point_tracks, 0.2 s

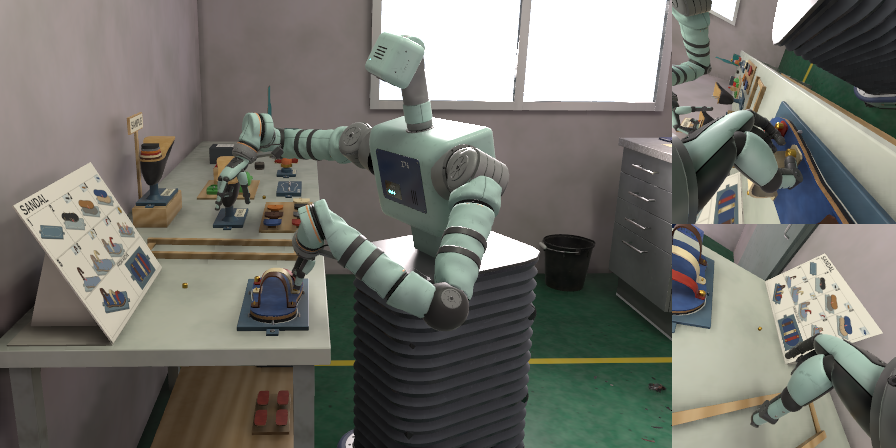R -257 -51 1659, -1 96 26, -69 19 -70, 56, tips 13 -8 104, 13 85 105, 5 37 63. L -86 133 1427, -35 90 25, 1 27 -96, 11, tips 15 -23 90, 14 -56 92, 5 -37 62. Base. Camera 548, 1 -96 -27
0: (229.9, 154.4, 1.628)
1: (243.6, 199.9, 1.686)
2: (219.1, 205.0, 1.632)
3: (0.013, -0.008, 0.104)
4: (0.013, 0.085, 0.105)
5: (0.005, 0.037, 0.063)
10: (314.2, 234.9, 1.397)
11: (294.3, 288.0, 1.412)
12: (295.0, 282.8, 1.442)
13: (0.015, -0.023, 0.090)
14: (0.014, -0.056, 0.092)
15: (0.005, -0.037, 0.062)
base: (0.000, 0.000, 0.000)

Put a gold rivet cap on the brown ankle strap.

0: (228.7, 154.8, 1.643)
1: (239.3, 200.2, 1.696)
2: (222.3, 204.5, 1.652)
3: (0.013, 0.005, 0.096)
4: (0.013, 0.071, 0.093)
5: (0.006, 0.037, 0.063)
10: (321.2, 225.0, 1.396)
11: (301.3, 278.3, 1.410)
12: (301.8, 273.2, 1.441)
13: (0.015, -0.022, 0.091)
14: (0.014, -0.056, 0.091)
